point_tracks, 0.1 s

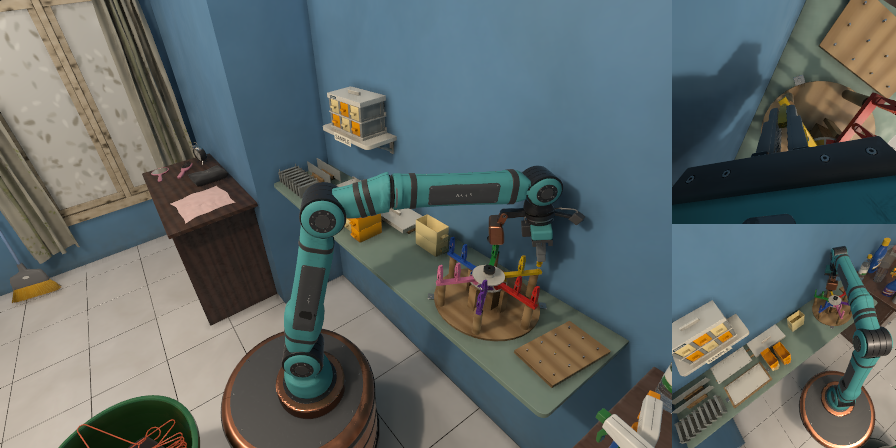R 576 88 1043, 29 82 49, -32 56 -76, 9. Base. Camera 1718, -11 -83 -55
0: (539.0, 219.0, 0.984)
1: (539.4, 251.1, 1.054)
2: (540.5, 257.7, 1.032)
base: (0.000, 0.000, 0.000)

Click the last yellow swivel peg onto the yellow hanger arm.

0: (538.9, 220.9, 0.988)
1: (539.5, 253.8, 1.054)
2: (540.2, 258.3, 1.039)
